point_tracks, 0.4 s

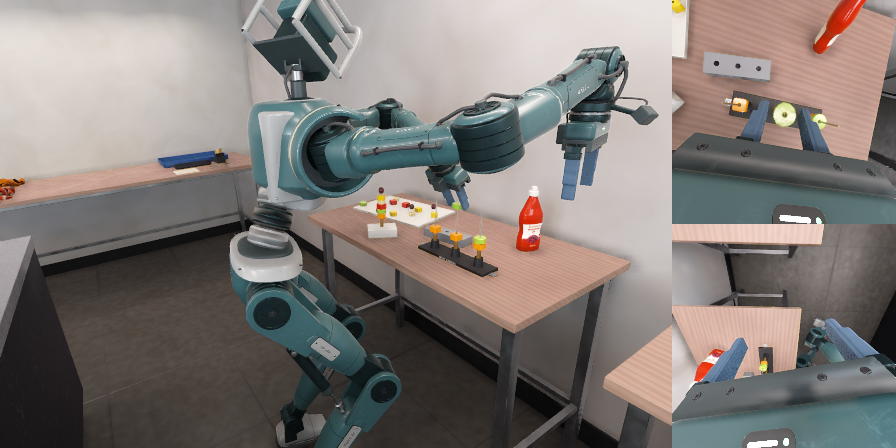R 456 -72 743, 5 94 34, -69 28 -66, 110. L 344 -60 1116, 46 71 53, 53 26 -81, 42. Base. Camera 518, -6 -94 -34
0: (587.8, 119.3, 0.701)
1: (586.5, 177.7, 0.786)
2: (566.6, 192.8, 0.700)
10: (443.3, 168.4, 1.053)
11: (465.4, 204.2, 1.091)
12: (448.3, 199.4, 1.141)
base: (0.000, 0.000, 0.000)

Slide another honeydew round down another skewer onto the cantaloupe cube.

0: (587.8, 119.3, 0.702)
1: (586.5, 177.7, 0.786)
2: (566.6, 192.8, 0.700)
10: (448.4, 162.3, 1.057)
11: (465.8, 202.1, 1.090)
12: (448.9, 197.3, 1.140)
